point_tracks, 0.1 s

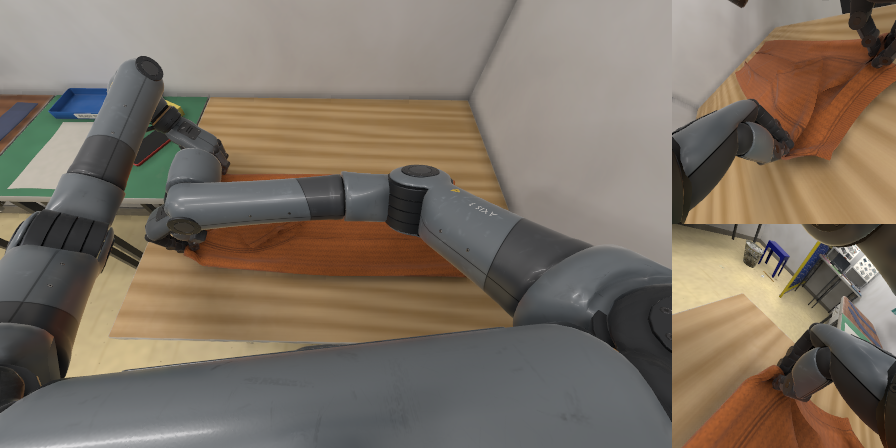R -329 50 572, -1 51 86, -99 13 -8, 0, tips 16 31 123, 23 47 124, 6 48 125, -13 47 121. L -322 -135 681, -2 51 86, -97 -21 11, 0, tips 15 -50 121, 24 -53 125, 6 -60 125, -13 -50 121. Base. Camera 565, 0 -50 -86
0: (152.5, 216.7, 0.469)
1: (189.7, 245.2, 0.573)
2: (180.3, 246.5, 0.571)
3: (0.016, 0.031, 0.123)
4: (0.023, 0.047, 0.124)
5: (0.006, 0.048, 0.125)
6: (-0.013, 0.047, 0.121)
10: (190.6, 134.4, 0.578)
11: (208.2, 170.5, 0.682)
12: (215.3, 172.0, 0.680)
13: (0.015, -0.050, 0.121)
14: (0.024, -0.053, 0.125)
15: (0.006, -0.060, 0.125)
16: (-0.013, -0.050, 0.121)
base: (0.000, 0.000, 0.000)

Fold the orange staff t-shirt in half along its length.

0: (152.5, 216.8, 0.469)
1: (189.7, 245.3, 0.573)
2: (180.3, 246.5, 0.572)
3: (0.021, 0.066, 0.108)
4: (0.022, 0.029, 0.115)
5: (0.006, 0.038, 0.119)
6: (-0.012, 0.047, 0.120)
10: (191.1, 135.1, 0.580)
11: (209.0, 171.1, 0.684)
12: (216.0, 172.5, 0.682)
13: (0.022, -0.076, 0.107)
14: (0.022, -0.032, 0.115)
15: (0.006, -0.051, 0.120)
